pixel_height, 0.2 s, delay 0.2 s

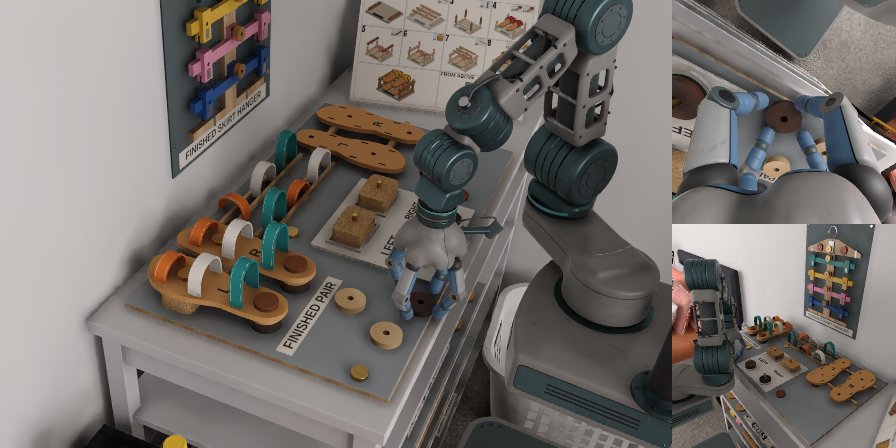R 192 846 972, 0 100 0, -62 0 -78, 62, tips 0 -41 158, 33 0 161, 0 40 157, -33 0 161. Base. Camera 876, 4 59 81, 100 -6 0

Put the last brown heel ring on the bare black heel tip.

R421294035500500500501t500500500i494500500m500500500r505500501 B500500500
